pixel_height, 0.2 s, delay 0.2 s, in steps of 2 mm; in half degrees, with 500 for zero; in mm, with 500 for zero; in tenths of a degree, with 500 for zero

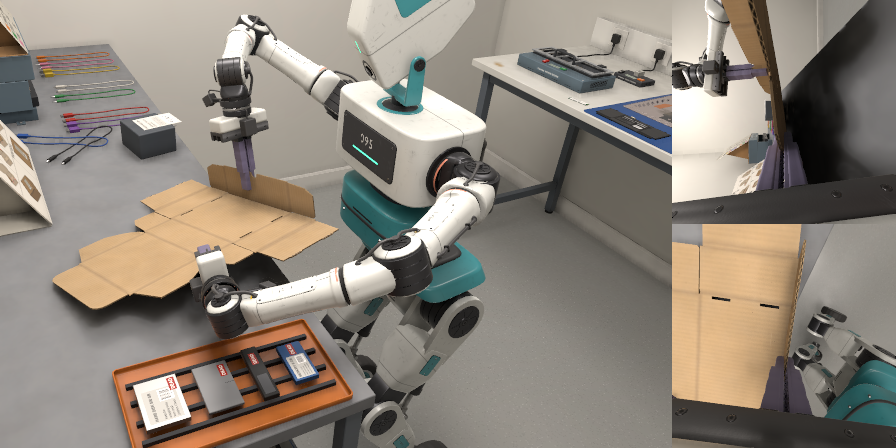R -150 729 1293, 17 97 -17, 71 0 71, 3. L -209 753 1040, -32 19 93, 22 97 -12, 3. Base. Camera 1708, 4 54 84, 100 -8 0

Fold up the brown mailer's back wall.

R246185487502502502497 L198252477492507511497 B500500500
